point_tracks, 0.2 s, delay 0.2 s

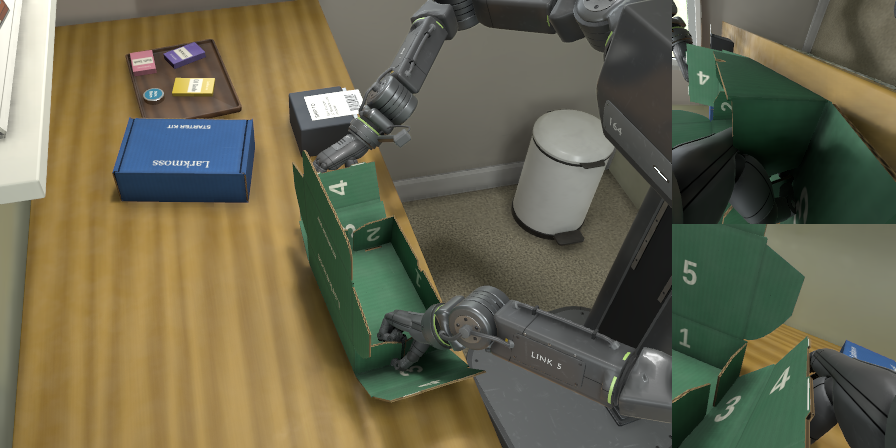R -5 -43 1254, -9 93 35, -94 3 -33, 69, tips 12 -2 104, 18 80 106, 4 80 105, -10 80 102, -24 81 89. L 83 210 1095, -51 78 37, 35 57 -74, 0, tips 11 -27 92, 17 -38 87, 5 -38 53, -9 -37 47, -18 -35 43. Base. Camera 958, 1 -67 -74
0: (338.3, 132.9, 1.213)
1: (355.4, 198.5, 1.269)
2: (307.8, 199.4, 1.240)
3: (0.012, -0.002, 0.104)
4: (0.018, 0.080, 0.106)
5: (0.004, 0.080, 0.105)
6: (-0.010, 0.080, 0.102)
7: (-0.024, 0.081, 0.089)
10: (431.6, 301.5, 1.051)
11: (391.1, 363.3, 1.088)
12: (385.9, 354.1, 1.103)
13: (0.011, -0.027, 0.092)
14: (0.017, -0.038, 0.087)
15: (0.005, -0.038, 0.053)
16: (-0.009, -0.037, 0.047)
17: (-0.018, -0.035, 0.043)
base: (0.000, 0.000, 0.000)

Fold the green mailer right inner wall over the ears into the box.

0: (353.2, 145.5, 1.157)
1: (364.1, 209.5, 1.230)
2: (319.2, 213.6, 1.186)
4: (0.018, 0.080, 0.105)
6: (-0.010, 0.081, 0.102)
7: (-0.023, 0.082, 0.090)
10: (432.0, 303.8, 1.056)
11: (390.6, 365.2, 1.091)
12: (385.5, 355.9, 1.106)
13: (0.014, -0.049, 0.079)
14: (0.020, -0.025, 0.076)
17: (-0.018, -0.035, 0.042)
